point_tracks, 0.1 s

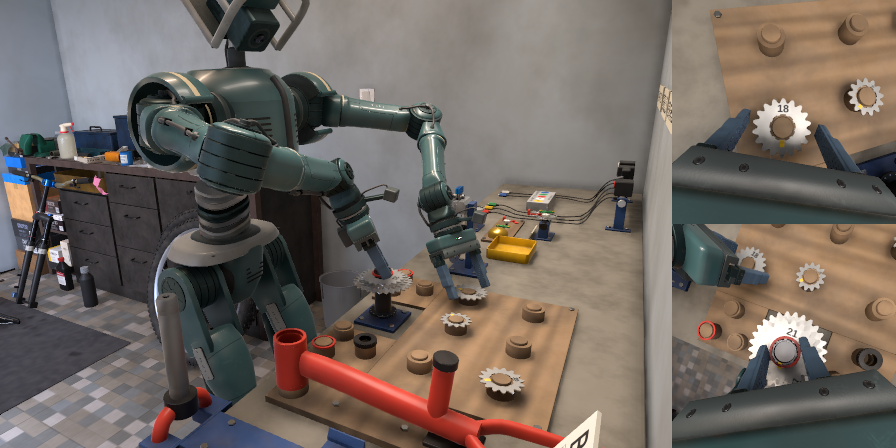R 95 87 966, 47 84 27, 3 29 -96, 42. L 286 138 1038, 31 94 -16, -83 18 -53, 90. Base. Camera 469, -3 -96 -28
0: (354.5, 216.1, 0.934)
1: (380.2, 260.9, 0.996)
2: (384.1, 272.5, 0.936)
10: (448.3, 234.4, 1.057)
11: (449.6, 293.5, 1.008)
12: (484.6, 280.5, 1.067)
base: (0.000, 0.000, 0.000)

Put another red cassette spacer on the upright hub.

0: (354.5, 217.3, 0.934)
1: (380.4, 262.4, 0.994)
2: (384.0, 273.1, 0.939)
10: (448.3, 234.4, 1.057)
11: (449.6, 293.4, 1.009)
12: (484.5, 280.5, 1.067)
